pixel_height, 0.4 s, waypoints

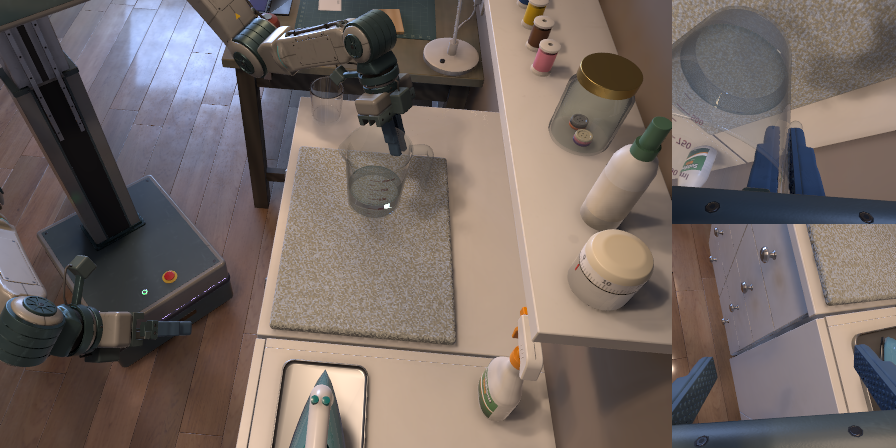R -258 800 387, 51 76 40, 86 -46 -21, 110. L 137 726 723, 31 90 -31, 62 5 79, 7. Camera 929, 3 80 60, 100 -3 0

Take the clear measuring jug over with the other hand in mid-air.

R176311135551535498500 L344199201499559500493
